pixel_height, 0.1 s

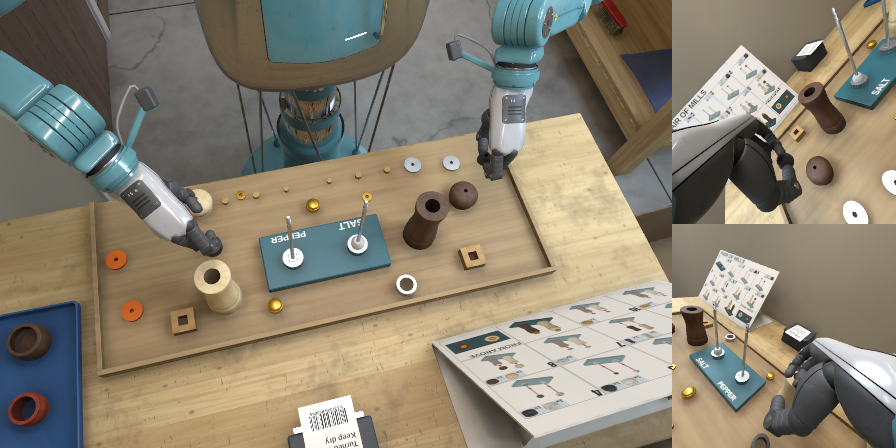R -159 655 291, 37 91 20, 49 -1 -87, 19, tips 17 23 106, 17 70 108, 6 44 74. L 271 699 429, 0 100 -2, -8 2 100, 7, tips 18 -31 106, 18 -62 108, 6 -44 63. Base. Camera 819, 3 91 41, 100 -4 0

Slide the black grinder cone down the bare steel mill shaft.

R180234130501499500501t500499499i500500500m500500500 L466166147500503500493t500498498i501504498m500499500 B500500500
